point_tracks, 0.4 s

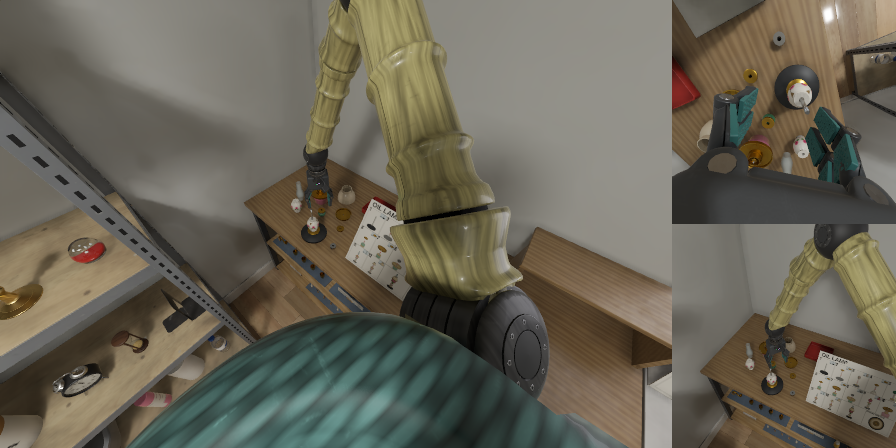R -71 -97 952, 0 64 77, -99 12 -10, 74. Base. Head -39 50. Camera 878, 0 -65 -76
0: (316.6, 177.6, 0.860)
1: (329.3, 198.9, 0.957)
2: (307.2, 201.3, 0.947)
base: (0.000, 0.000, 0.000)
head: (-0.673, 0.868)

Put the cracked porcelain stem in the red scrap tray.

0: (307.2, 181.7, 0.868)
1: (320.7, 202.4, 0.965)
2: (298.7, 204.9, 0.955)
head: (-0.672, 0.867)
